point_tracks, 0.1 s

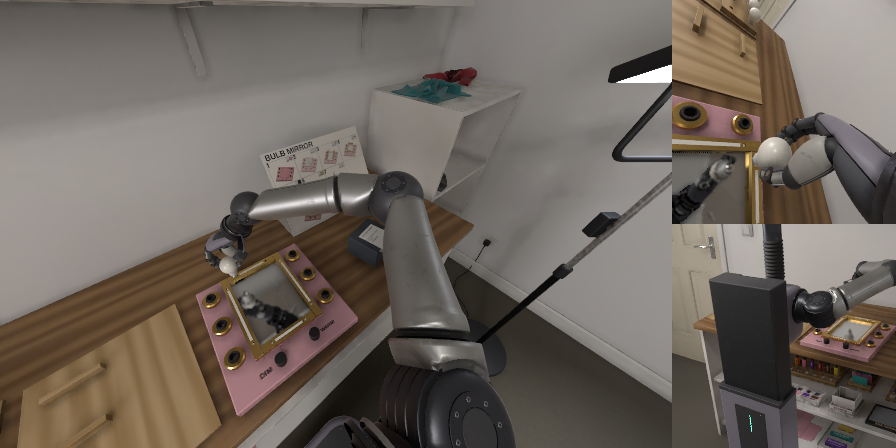R -279 101 578, 0 73 68, -100 -4 4, 39, tips 13 13 104, 20 64 106, 5 64 105, -9 35 47. Base. Head -40 43. Camera 600, 0 -73 -68
0: (209.3, 229.0, 0.496)
1: (238.0, 262.7, 0.577)
2: (215.7, 261.7, 0.579)
3: (0.013, 0.013, 0.104)
4: (0.020, 0.064, 0.106)
5: (0.005, 0.064, 0.105)
6: (-0.009, 0.035, 0.047)
base: (0.000, 0.000, 0.000)
head: (-0.700, 0.749)

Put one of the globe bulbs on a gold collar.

0: (208.4, 229.2, 0.496)
1: (234.7, 262.7, 0.577)
2: (217.9, 262.0, 0.578)
3: (0.014, 0.030, 0.101)
4: (0.019, 0.054, 0.103)
5: (0.005, 0.056, 0.103)
6: (-0.009, 0.036, 0.047)
base: (-0.001, -0.012, -0.008)
